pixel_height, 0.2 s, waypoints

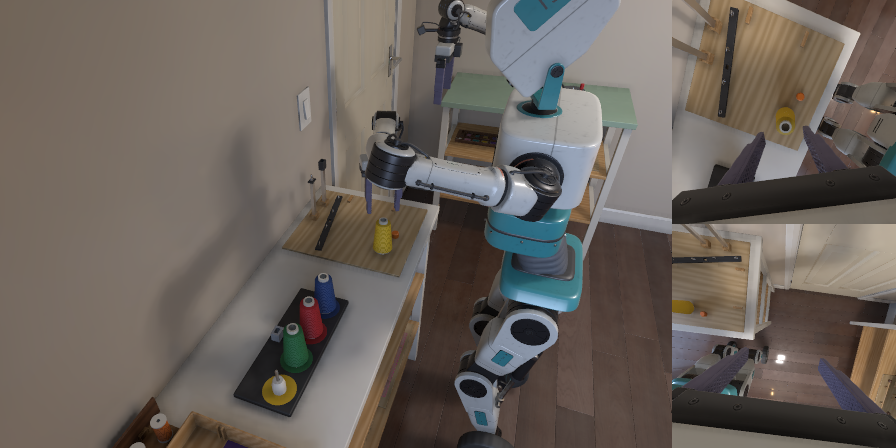R 330 599 1499, 0 100 0, 39 0 92, 128. L 108 778 1108, 0 100 0, 99 1 13, 69. Base. Camera 947, -2 60 80, 100 3 0

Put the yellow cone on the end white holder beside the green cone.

R441092347 L383208158501499500500 B500500500
